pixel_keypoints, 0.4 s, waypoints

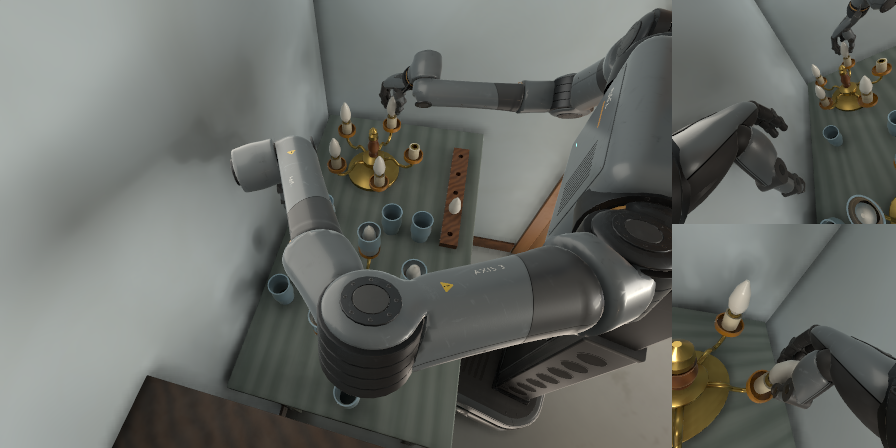R 177 -363 1184, 9 51 86, -56 -68 47, 26, tips 16 25 123, 26 69 124, 6 67 124, -13 40 61. L -112 -84 826, 9 51 86, 19 84 -51, 76, tips 16 0 124, 28 -93 125, 6 -93 125, -13 -40 67. Base. Camera 1018, -8 -51 -86

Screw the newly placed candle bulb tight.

R556276499554330502556320497t502512497i499493498m500495498r500500497 L435385501450465503445418499t500500500i500500500m500501500r500500500 B500500500
